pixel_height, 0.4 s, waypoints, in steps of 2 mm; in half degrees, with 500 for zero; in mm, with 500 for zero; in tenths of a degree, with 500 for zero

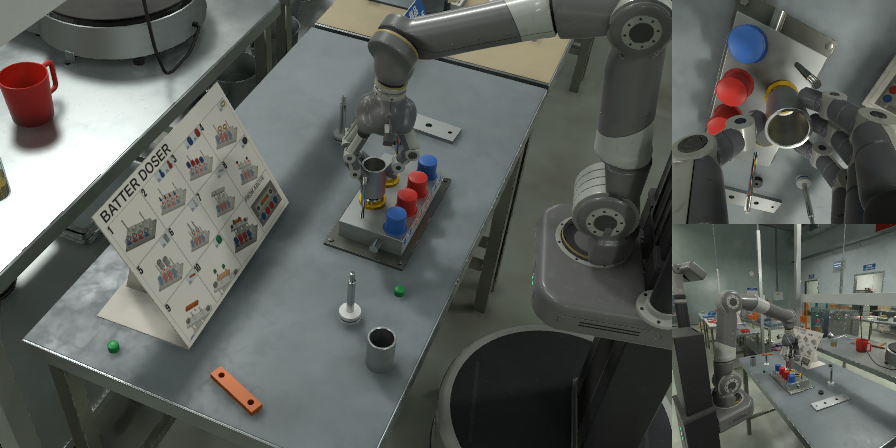R 112 1056 1274, -7 100 0, -100 -7 5, 44, tips 0 -31 175, 30 22 176, 0 36 179, -30 22 177. Base. Camera 2017, 2 69 72, 100 -3 0

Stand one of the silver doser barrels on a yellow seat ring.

R376166480501500501485t500511497i500500500m500484496r500501500
